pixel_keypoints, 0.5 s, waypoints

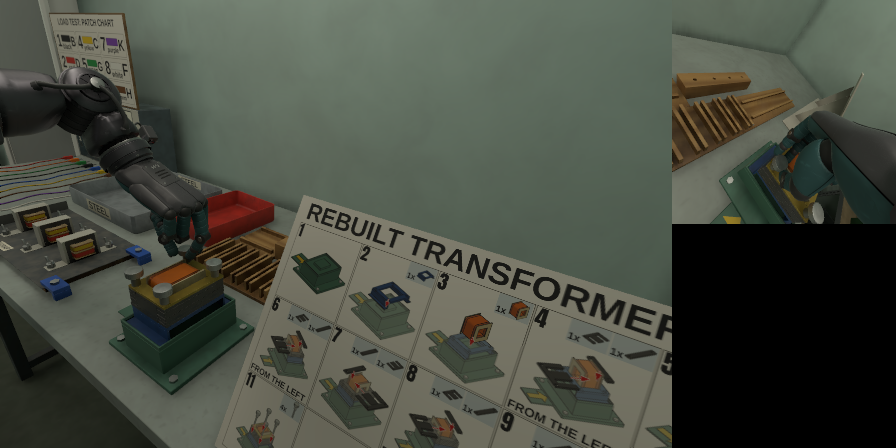R -231 35 522, -8 90 42, 97 16 -16, 12, tips 3 35 120, 24 62 122, 5 61 123, -7 28 65, -17 31 57. Base. Camera 402, 8 -90 -42

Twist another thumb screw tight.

R341420505334528508366537501t512488501i500510500m501511499r499501506l500500509 B500500500
